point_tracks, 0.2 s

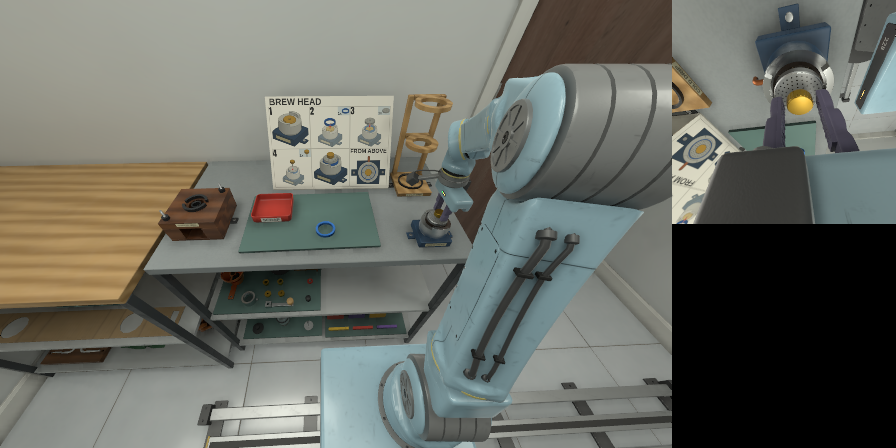R 280 -46 610, -1 68 73, 9 73 -68, 32. Base. Camera 516, 0 -68 -73
0: (455.4, 168.3, 0.522)
1: (434.1, 199.8, 0.627)
2: (441.7, 212.9, 0.592)
base: (0.000, 0.000, 0.000)

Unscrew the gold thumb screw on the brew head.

0: (458.5, 168.7, 0.520)
1: (440.9, 200.6, 0.625)
2: (439.6, 212.8, 0.592)
